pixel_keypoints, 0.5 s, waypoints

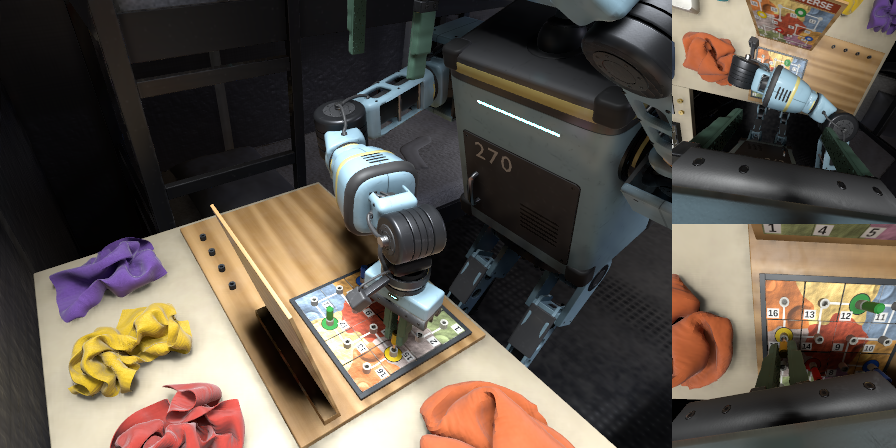R 98 178 695, -1 79 61, -74 -42 53, 12. L 61 -212 540, -1 79 61, -54 -51 67, 110. Base. Camera 637, 1 -79 -61

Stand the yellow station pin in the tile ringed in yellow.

R565593515565677516551663511 L555109500 B500500500
